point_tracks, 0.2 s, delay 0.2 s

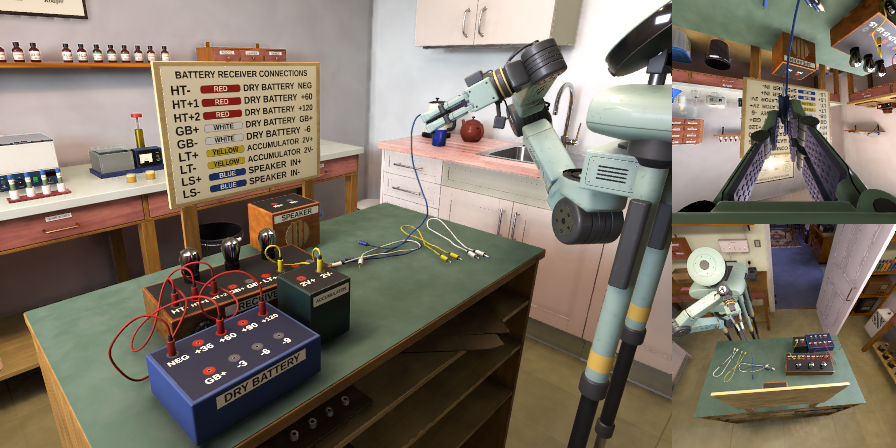R 219 -235 998, -80 36 49, -39 32 -87, 10. Base. Camera 482, 1 -94 -35
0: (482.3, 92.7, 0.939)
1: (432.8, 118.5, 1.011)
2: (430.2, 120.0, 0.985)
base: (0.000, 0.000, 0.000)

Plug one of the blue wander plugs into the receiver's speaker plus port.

0: (439.3, 109.2, 0.912)
1: (392.2, 137.4, 0.980)
2: (389.6, 138.7, 0.962)
